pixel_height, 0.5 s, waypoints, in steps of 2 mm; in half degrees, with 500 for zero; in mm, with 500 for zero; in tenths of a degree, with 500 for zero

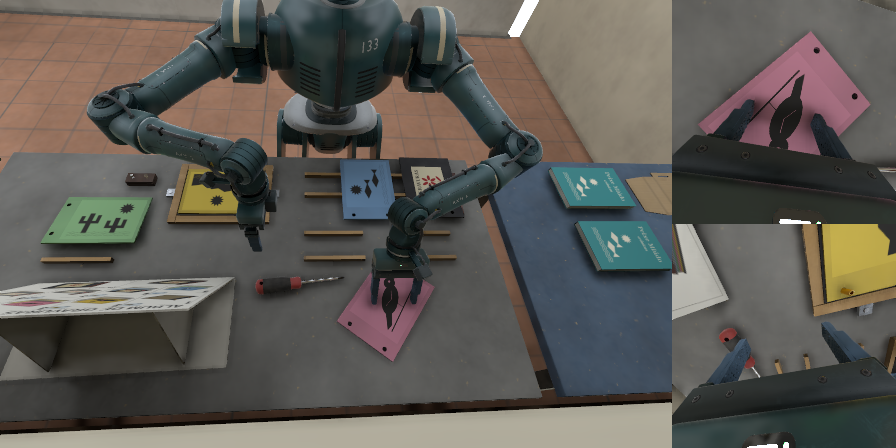R -127 630 371, -1 100 0, -2 0 100, 100. L 182 703 236, 2 86 -51, -100 0 -3, 80. Base. Camera 1583, 6 85 52, 100 -7 0

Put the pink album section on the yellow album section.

R259224476 L395294448501502499500 B500500500
